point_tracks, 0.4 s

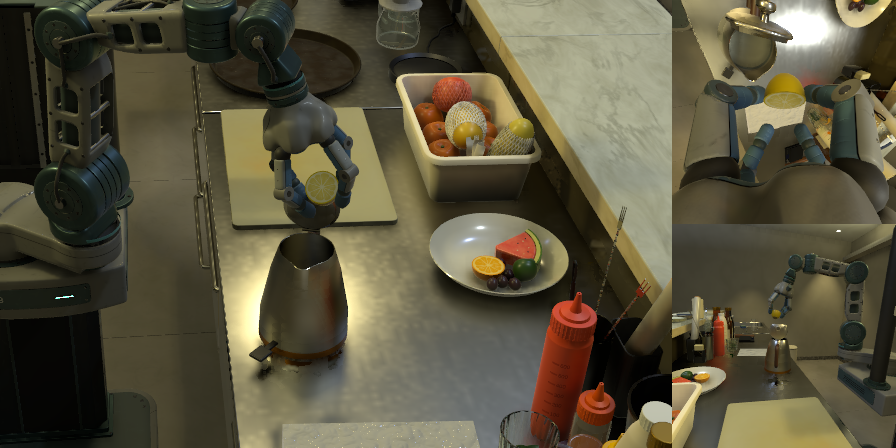R -19 -42 1618, 29 83 47, 74 12 -66, 58, tips 0 -42 157, 44 0 158, 0 34 155, -34 0 155. Camera 1169, 5 -83 -56
0: (296.7, 121.5, 1.561)
1: (302.6, 191.4, 1.643)
2: (341.9, 197.0, 1.592)
3: (0.000, -0.042, 0.157)
4: (0.044, 0.000, 0.158)
5: (0.000, 0.034, 0.155)
6: (-0.034, 0.000, 0.155)

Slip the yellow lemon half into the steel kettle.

0: (284.4, 156.5, 1.586)
1: (294.6, 217.4, 1.675)
2: (321.6, 229.3, 1.630)
3: (0.000, -0.038, 0.157)
4: (0.037, 0.002, 0.156)
